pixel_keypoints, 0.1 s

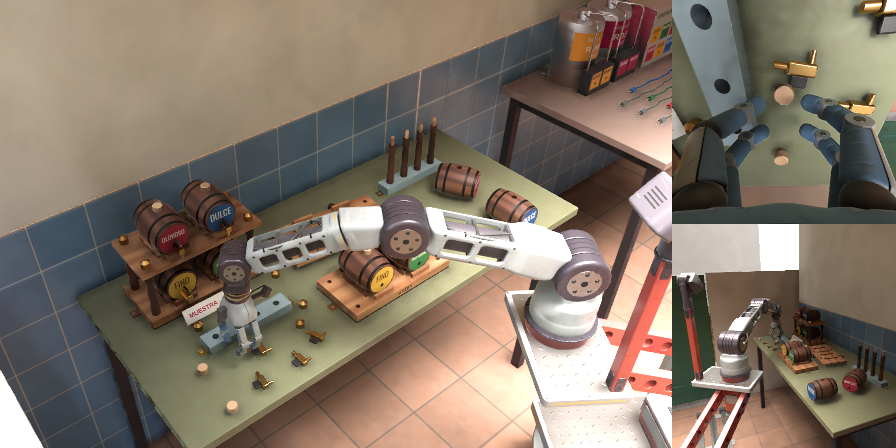R -235 285 1680, -5 80 60, 63 49 -60, 36, tips 18 -26 146, 18 26 147, -18 26 147, -18 -26 147. Base. Camera 1329, 0 -78 -63

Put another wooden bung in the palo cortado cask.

R403620502398665500410683503t500500500i500500500m500500500r500500500 B500500500
